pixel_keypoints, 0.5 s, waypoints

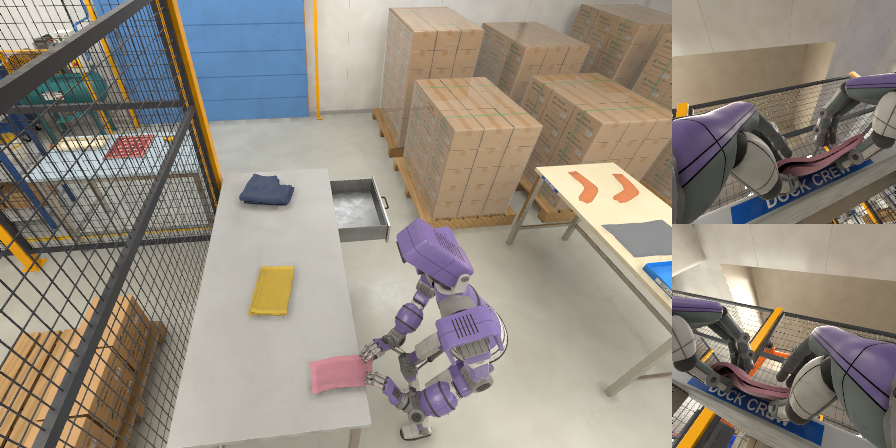R 132 591 1506, -76 57 -32, -16 -63 -76, 24, tips 15 27 125, 21 66 125, 4 67 126, -13 67 122. L 140 640 1452, -88 -15 46, 18 78 59, 22, tips 15 -28 125, 21 -66 126, 4 -65 125, -13 -64 122. Base. Camera 2262, 1 -74 -68

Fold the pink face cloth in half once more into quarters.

R549674499530704496529700502t500504500i500497501m500496499r500496500 L560743500533729495532725504t502475492i499515496m501507498r500505500
